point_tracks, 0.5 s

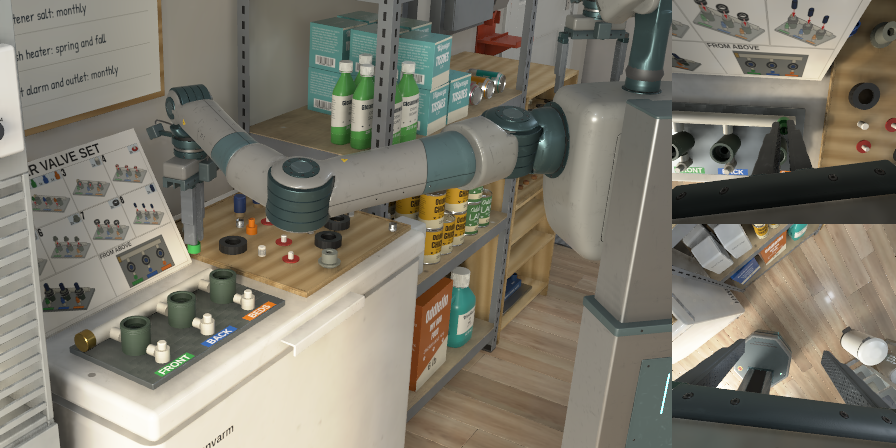R 580 -315 2124, -3 92 39, 97 -6 22, 128. L -273 23 1756, -3 92 40, 37 -36 86, 12. Base. Camera 1691, 4 -92 -40
0: (592.9, 35.3, 2.077)
1: (556.0, 87.8, 2.108)
2: (614.2, 86.2, 2.140)
10: (190.9, 176.2, 1.708)
11: (196.9, 231.8, 1.770)
12: (188.5, 237.9, 1.743)
base: (0.000, 0.000, 0.000)

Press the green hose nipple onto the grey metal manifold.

0: (593.0, 35.2, 2.077)
1: (556.1, 87.7, 2.108)
2: (614.3, 86.2, 2.140)
10: (176.2, 203.0, 1.584)
11: (181.4, 263.2, 1.640)
12: (175.5, 267.7, 1.622)
